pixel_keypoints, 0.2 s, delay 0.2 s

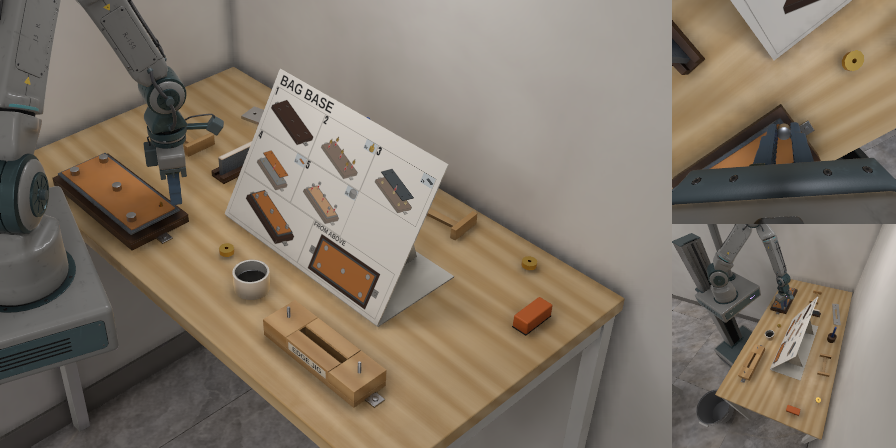R -300 -56 1908, 1 79 61, 22 59 -78, 17. Base. Camera 1202, 0 -79 -62

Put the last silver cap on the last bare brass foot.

R323367507330443504331452511 B500500500
